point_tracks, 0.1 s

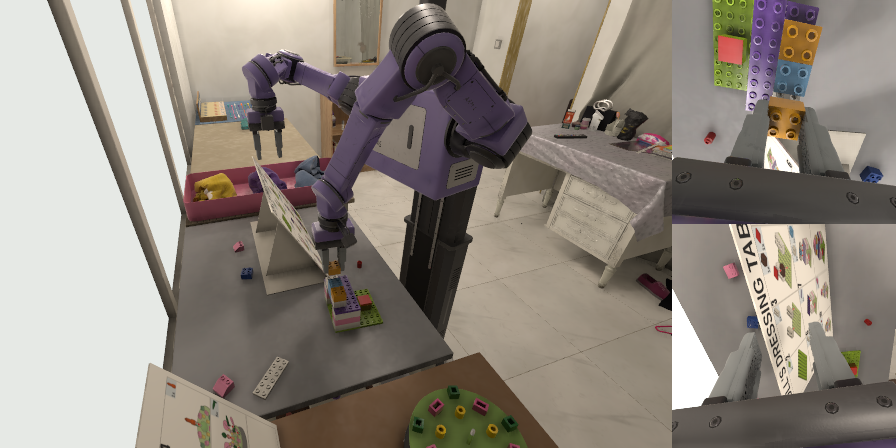R -192 -203 944, 0 85 53, 95 -16 26, 47. L -7 105 833, 0 85 53, -97 13 -20, 30. Base. Camera 667, 0 -85 -53
0: (263.6, 109.3, 0.881)
1: (256.3, 153.6, 0.935)
2: (279.9, 151.2, 0.952)
10: (331.9, 224.4, 0.770)
11: (322.6, 266.0, 0.828)
12: (341.9, 263.0, 0.838)
base: (0.000, 0.000, 0.000)

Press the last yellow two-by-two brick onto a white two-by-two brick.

0: (263.5, 109.3, 0.881)
1: (256.3, 153.6, 0.935)
2: (279.9, 151.2, 0.952)
10: (331.3, 225.4, 0.772)
11: (324.0, 266.6, 0.831)
12: (339.5, 264.1, 0.839)
